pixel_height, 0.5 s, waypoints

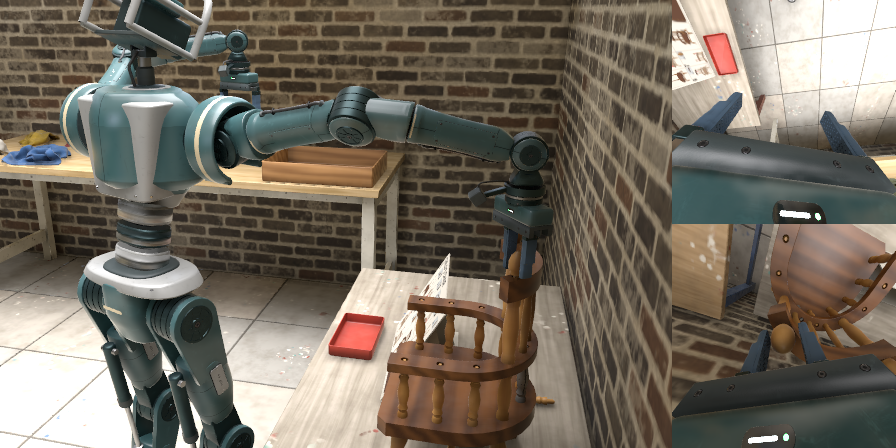R 324 438 1061, 0 100 -1, -33 1 94, 40. L -281 298 1896, 0 100 0, -83 0 56, 110. Base. Camera 965, 0 32 95, 100 0 0

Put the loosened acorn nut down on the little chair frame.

R516266527500485500460 L240113668 B500500500
